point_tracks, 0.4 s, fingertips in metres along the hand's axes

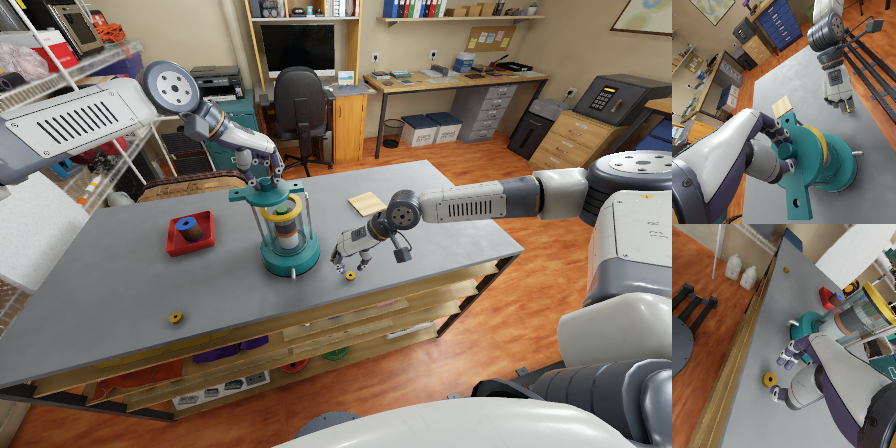R 41 116 605, 0 70 71, -100 0 0, 32, tips 15 23 124, 24 70 125, 6 71 125, -10 40 66, -21 39 60. L -160 -94 509, 0 71 71, -87 35 -36, 20, tips 15 -28 124, 23 -63 126, 5 -63 125, -10 -42 56, -22 -42 51. Base. Camera 567, 0 -70 -71
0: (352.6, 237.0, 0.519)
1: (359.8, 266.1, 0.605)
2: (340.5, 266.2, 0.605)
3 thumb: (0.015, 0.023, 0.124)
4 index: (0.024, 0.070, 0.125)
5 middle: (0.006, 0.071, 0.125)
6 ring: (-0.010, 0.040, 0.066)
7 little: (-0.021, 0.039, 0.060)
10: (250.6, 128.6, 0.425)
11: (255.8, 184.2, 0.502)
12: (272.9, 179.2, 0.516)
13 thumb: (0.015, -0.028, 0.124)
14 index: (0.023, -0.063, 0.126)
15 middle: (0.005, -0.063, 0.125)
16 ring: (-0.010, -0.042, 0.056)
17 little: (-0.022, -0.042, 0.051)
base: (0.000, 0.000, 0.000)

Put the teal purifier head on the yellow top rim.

0: (352.7, 237.1, 0.519)
1: (359.8, 266.3, 0.604)
2: (340.5, 266.3, 0.604)
4 index: (0.024, 0.071, 0.125)
10: (261.2, 128.2, 0.430)
11: (268.4, 182.1, 0.511)
12: (278.9, 179.1, 0.519)
13 thumb: (0.017, -0.053, 0.115)
14 index: (0.021, -0.050, 0.121)
15 middle: (0.005, -0.051, 0.120)
17 little: (-0.021, -0.042, 0.051)
